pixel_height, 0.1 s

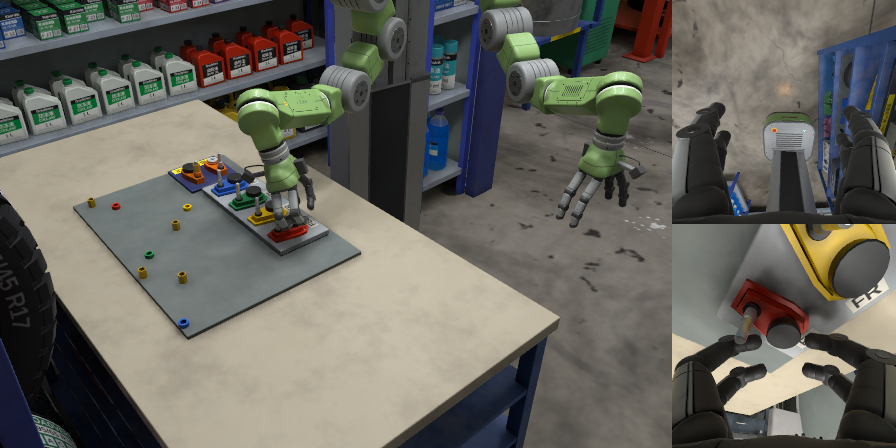R -84 768 1175, 30 95 -6, 17 0 99, 42, tips 18 -29 130, 18 28 130, -18 28 130, -18 -28 130. L 533 750 1176, 0 100 0, -86 0 -51, 126, tips 18 74 147, 18 -74 147, -18 -74 147, -18 74 147. Base. Camera 826, -1 55 83, 100 1 0

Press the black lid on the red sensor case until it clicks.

R301216062500500500491t500506500i500495500m500495500r500505500 L591207076500500500500 B500500500
